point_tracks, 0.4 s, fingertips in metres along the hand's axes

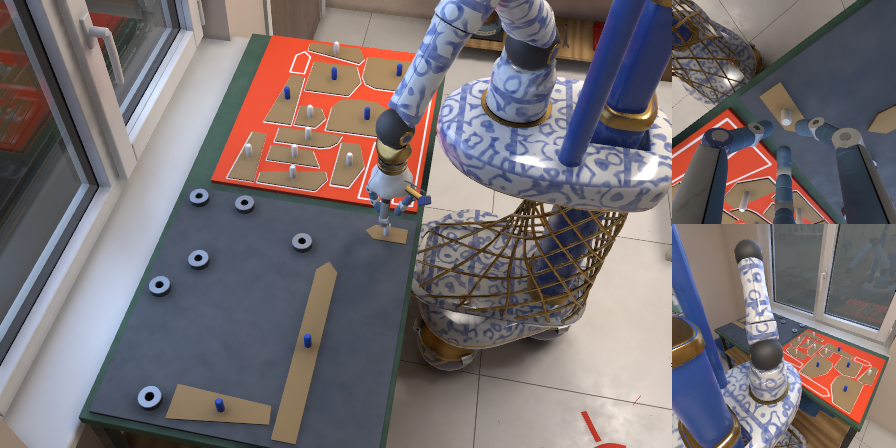R 111 -24 1496, 0 62 79, -97 20 -16, 30, tips 0 -23 146, 20 11 146, -20 11 147. Base. Camera 1233, 0 -62 -78
0: (390.1, 174.2, 1.402)
1: (397.8, 209.5, 1.500)
2: (375.7, 214.1, 1.492)
3 thumb: (0.000, -0.023, 0.146)
4 index: (0.020, 0.011, 0.146)
5 middle: (-0.020, 0.011, 0.147)
base: (0.000, 0.000, 0.000)

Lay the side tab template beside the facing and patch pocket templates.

0: (391.0, 175.3, 1.400)
1: (398.7, 210.9, 1.498)
2: (376.4, 215.4, 1.490)
3 thumb: (0.000, -0.022, 0.146)
4 index: (0.021, 0.012, 0.146)
5 middle: (-0.020, 0.012, 0.147)
